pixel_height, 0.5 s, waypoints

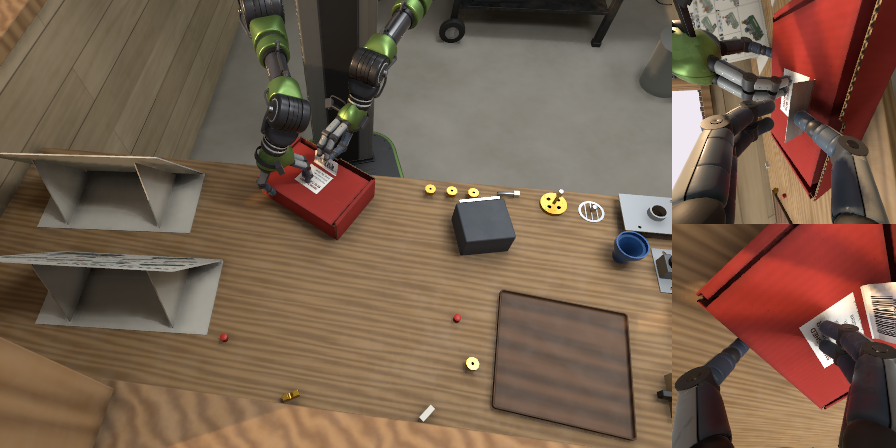R -163 972 696, 15 99 5, 91 -16 38, 77, tips 0 -47 146, 12 47 147, -12 47 147. L -63 940 758, -57 44 -69, 29 90 34, 21, tips 0 20 146, 12 -18 147, -12 -18 147. Base. Camera 1057, -4 86 51, 100 4 0

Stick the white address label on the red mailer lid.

R289184072500501504486t500513499i500490501m500486500 L327157105526500479499t500500500i500500500m500500500 B500500500
